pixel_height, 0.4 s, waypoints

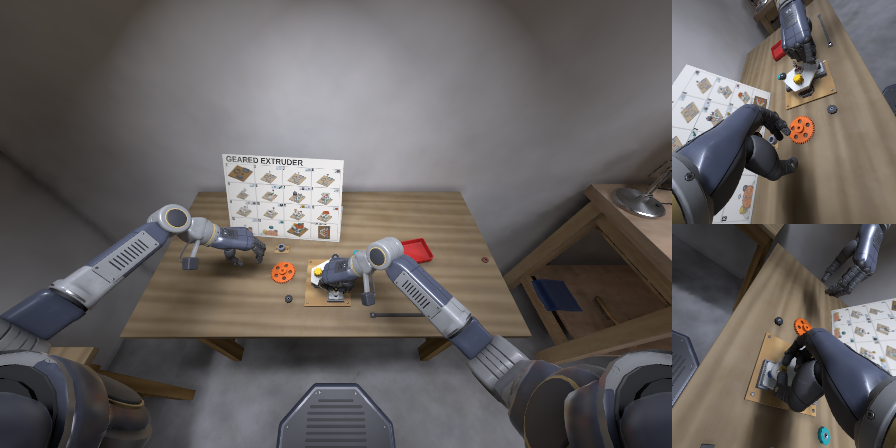R 0 669 302, 0 100 0, -99 0 17, 3, tips 18 33 107, 19 58 108, 7 44 64, -10 42 58, -22 41 52. L -257 606 365, 0 100 0, -94 0 -35, 37, tips 15 -21 125, 24 -72 126, 6 -72 126, -10 -40 66, -21 -39 60. Base. Head 0 50. Camera 734, 0 77 64, 100 0 0

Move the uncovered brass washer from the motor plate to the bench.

R336286087500500500498t500503498i500496498m500500500r501499501l501499501 L248259128500500500501t500500500i500500500m500499500r500500500l500500500 B500500500 E502500
